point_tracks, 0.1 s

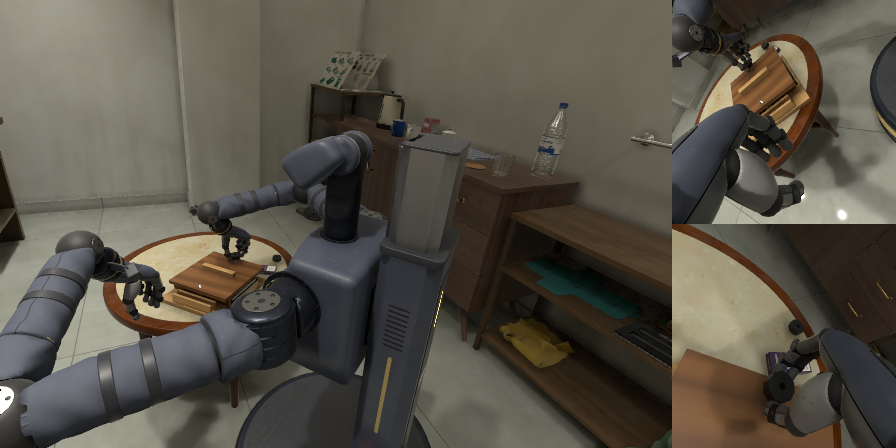R -350 108 1275, -8 91 41, 57 -29 77, 31, tips 16 25 124, 24 71 126, 6 71 126, -10 43 56, -22 42 51. L -434 192 838, -9 91 41, -36 35 -87, 36, tips 15 -21 124, 21 -72 126, 4 -72 126, -12 -73 122, -28 -75 109. Base. Camera 1199, 9 -91 -41
0: (233.1, 222.7, 1.226)
1: (228.3, 256.9, 1.255)
2: (239.8, 251.6, 1.294)
3: (0.016, 0.025, 0.124)
4: (0.024, 0.071, 0.126)
5: (0.006, 0.071, 0.126)
6: (-0.010, 0.043, 0.056)
7: (-0.022, 0.042, 0.051)
10: (138.0, 261.4, 0.789)
11: (134.6, 313.9, 0.814)
12: (154.4, 300.4, 0.862)
13: (0.015, -0.021, 0.124)
14: (0.021, -0.072, 0.126)
15: (0.004, -0.072, 0.126)
16: (-0.012, -0.073, 0.122)
17: (-0.028, -0.075, 0.109)
base: (0.000, 0.000, 0.000)

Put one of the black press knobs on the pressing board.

0: (233.4, 223.0, 1.227)
1: (228.4, 257.8, 1.252)
2: (240.3, 251.4, 1.299)
3: (0.016, 0.020, 0.124)
4: (0.024, 0.074, 0.126)
5: (0.006, 0.075, 0.125)
6: (-0.010, 0.043, 0.055)
7: (-0.021, 0.041, 0.052)
10: (138.0, 261.1, 0.790)
11: (134.6, 313.6, 0.814)
12: (154.4, 300.2, 0.863)
14: (0.021, -0.073, 0.126)
16: (-0.012, -0.072, 0.122)
base: (0.000, 0.000, -0.001)
